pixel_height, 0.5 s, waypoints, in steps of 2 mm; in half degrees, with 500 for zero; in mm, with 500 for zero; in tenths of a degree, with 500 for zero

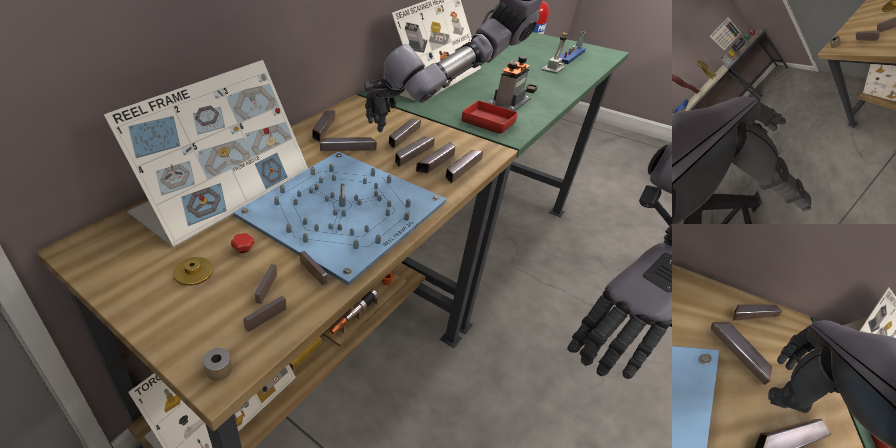R 115 601 1211, 0 100 0, -29 0 96, 37, tips 15 21 124, 23 73 125, 5 73 126, -11 40 66, -27 38 59. L 369 511 422, 0 100 0, 85 0 52, 96, tips 15 12 123, 26 -105 124, 5 -106 125, -16 -106 122, -40 -102 103. Base. Camera 1546, 0 62 79, 100 -1 0

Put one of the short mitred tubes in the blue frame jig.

R434136464500444500501t500500500i500500500m500499500r500500499l500500499 L610331517 B500500500
